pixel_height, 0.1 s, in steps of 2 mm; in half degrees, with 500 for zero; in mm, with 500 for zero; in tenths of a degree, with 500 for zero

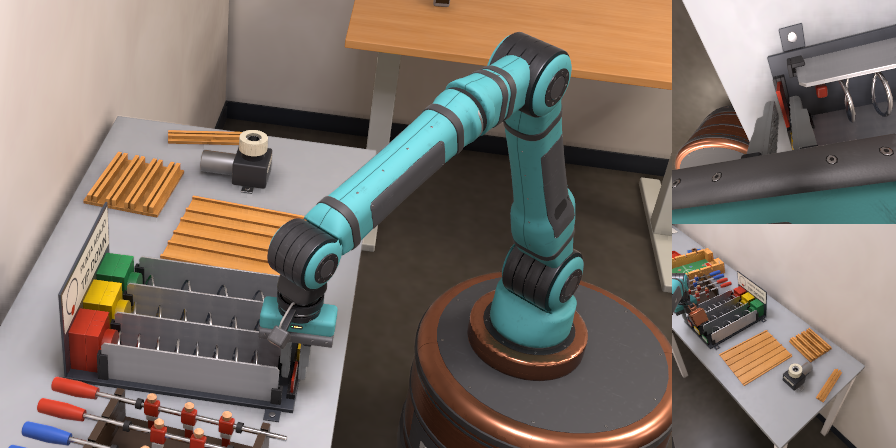R 38 1164 1245, 0 100 0, -99 0 11, 15. Base. Camera 2013, 5 58 81, 100 -9 0

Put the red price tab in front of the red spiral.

R298347446500500500500 B500500500
